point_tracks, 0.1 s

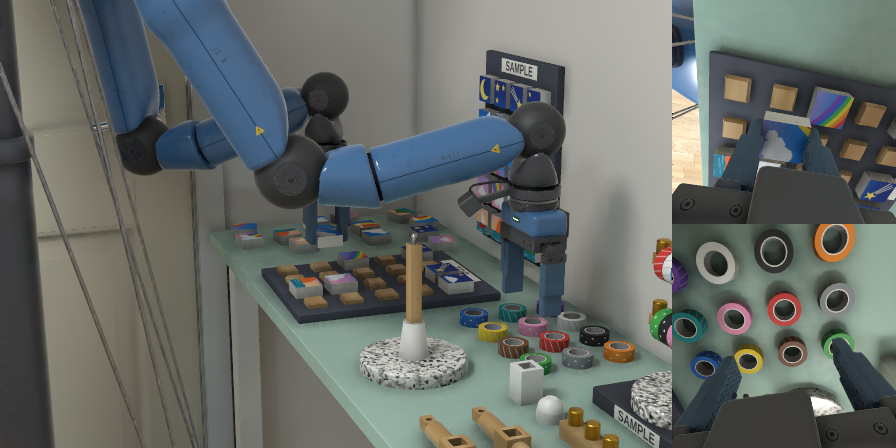R 261 95 1502, 1 96 26, 32 24 -91, 94. L -15 16 1801, 1 96 27, 95 -9 29, 41. Base. Camera 568, -1 -96 -26
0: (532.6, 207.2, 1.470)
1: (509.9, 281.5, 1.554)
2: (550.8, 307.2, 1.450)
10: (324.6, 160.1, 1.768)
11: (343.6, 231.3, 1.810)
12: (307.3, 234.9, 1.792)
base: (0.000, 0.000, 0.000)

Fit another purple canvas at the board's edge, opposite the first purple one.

0: (532.6, 207.1, 1.470)
1: (509.9, 281.3, 1.554)
2: (550.9, 307.1, 1.450)
10: (348.7, 166.8, 1.720)
11: (365.0, 240.4, 1.759)
12: (333.6, 243.4, 1.744)
